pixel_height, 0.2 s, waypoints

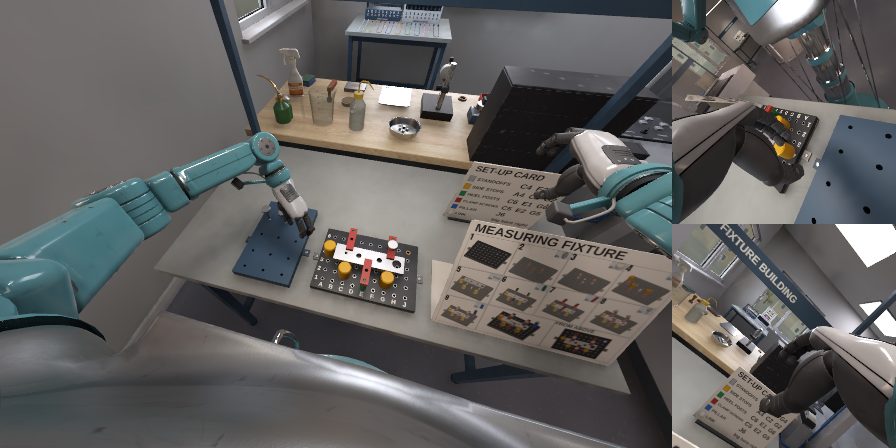R 378 275 321, 14 83 54, 20 -56 80, 65, tips 15 6 125, 24 87 125, 7 87 126. L -109 521 376, 0 100 0, -73 0 68, 42, tips 16 -19 124, 24 -75 126, 7 -75 125. Base. Head 14 53. Camera 660, 0 80 60, 100 0 0

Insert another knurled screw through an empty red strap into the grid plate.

R545171384500500500501t500500500i500500500m500500500 L293222135500481500499t500500500i500500500m500500500 B500500500
